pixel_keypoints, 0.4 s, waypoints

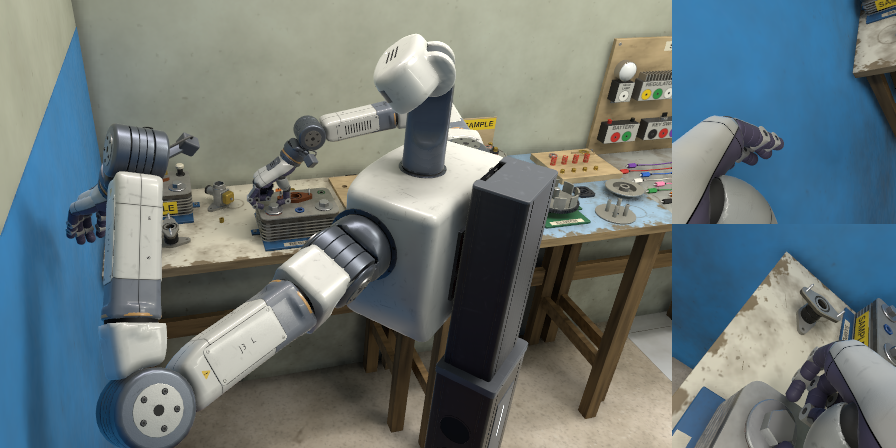R -169 -39 1584, -3 85 52, -97 11 -24, 19, tips 10 23 107, 17 70 108, 7 43 74, -10 40 66, -22 40 59. L -339 33 966, -3 85 52, 79 34 -51, 96, tips 15 12 123, 21 -106 124, 4 -106 125, -13 -107 122, -28 -104 102. Base. Camera 879, 3 -86 -52

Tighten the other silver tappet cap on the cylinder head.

R440410509446472508434473509t508502499i500500500m500500499r500500500l501499501 L272429498307552498262512498 B500500501
